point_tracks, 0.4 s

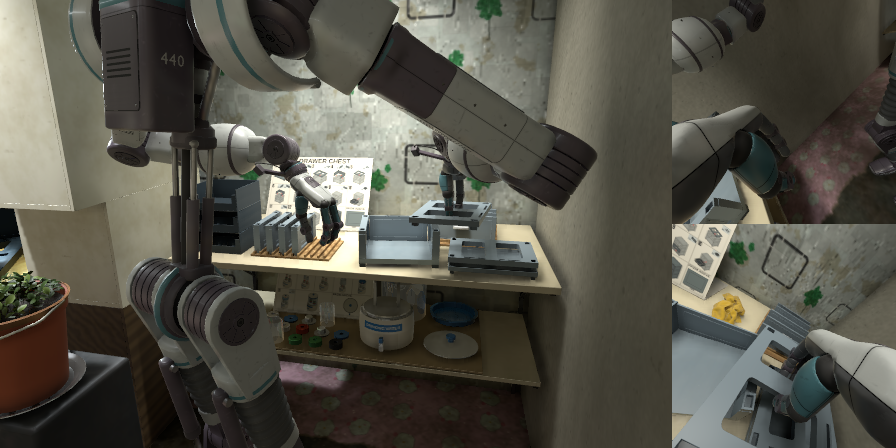R 338 -41 1350, 4 97 26, 42 -25 87, 26, tips 21 36 153, 30 82 154, 6 83 154. L -50 35 1211, 4 96 26, -85 -10 51, 27, tips 21 -34 153, 30 -81 154, 6 -82 154. Base. Camera 1253, -3 -96 -27
0: (451.2, 168.3, 1.320)
1: (448.6, 210.8, 1.330)
2: (451.6, 207.3, 1.371)
3: (0.021, 0.036, 0.153)
4: (0.030, 0.082, 0.154)
5: (0.006, 0.083, 0.154)
10: (313.9, 191.4, 1.180)
11: (308.9, 235.1, 1.223)
12: (323.6, 237.2, 1.199)
13: (0.021, -0.034, 0.153)
14: (0.030, -0.081, 0.154)
15: (0.006, -0.082, 0.154)
base: (0.000, 0.000, 0.000)

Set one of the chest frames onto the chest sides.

0: (437.5, 168.3, 1.332)
1: (437.8, 209.8, 1.349)
2: (435.0, 207.3, 1.379)
3: (0.024, 0.060, 0.146)
4: (0.030, 0.067, 0.150)
5: (0.007, 0.073, 0.151)
10: (313.8, 191.4, 1.179)
11: (308.7, 235.1, 1.223)
12: (323.6, 237.2, 1.199)
14: (0.030, -0.082, 0.154)
